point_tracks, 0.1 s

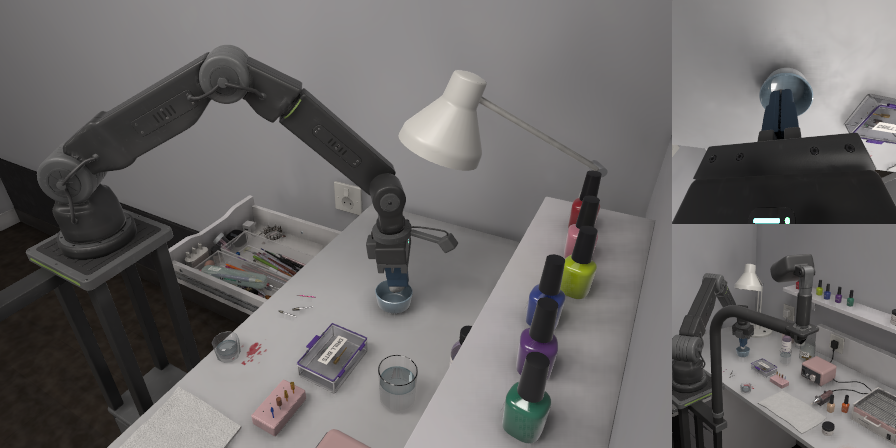R 117 104 948, 16 83 53, -20 55 -81, 1. Camera 670, -5 -84 -54
0: (390.4, 224.9, 0.884)
1: (397.4, 274.2, 0.956)
2: (396.3, 281.1, 0.939)

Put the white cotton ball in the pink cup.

0: (397.6, 219.5, 0.870)
1: (413.1, 267.0, 0.942)
2: (411.4, 274.8, 0.926)
